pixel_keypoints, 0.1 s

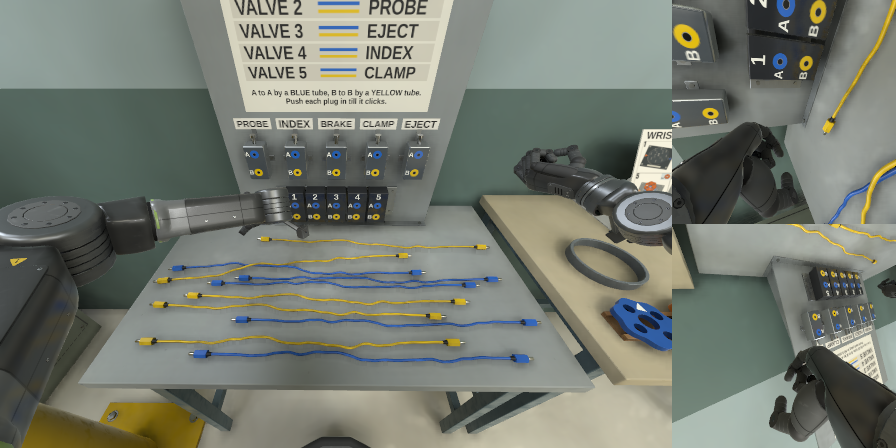R 451 -159 522, 26 -87 42, -75 9 65, 13, tips 18 28 106, 17 67 108, 6 44 74, -10 40 66, -21 39 59. L -258 2 683, -72 51 47, -2 66 -75, 13, tips 17 -27 107, 17 -67 108, 6 -44 74, -10 -40 66, -22 -39 59. Base. Head 0 38. Camera 562, 0 -75 -66

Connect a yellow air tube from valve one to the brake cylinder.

R693466554699410578682413571t499500500i500500500m500500500r500500500l500500500 L436465515410505515413493514t500500500i500500500m500500500r500500500l500500500 B500500500
